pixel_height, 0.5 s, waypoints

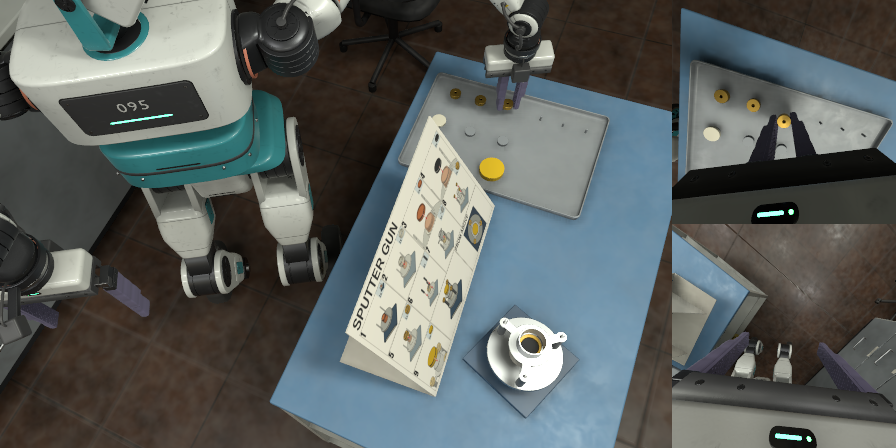R -441 770 253, 0 100 0, -100 0 -9, 128. L 261 1085 811, 1 100 0, 100 -1 1, 24. Base. Camera 1127, -10 89 44, 99 12 0

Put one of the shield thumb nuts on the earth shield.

R095311358 L513146097500501501476 B500500500
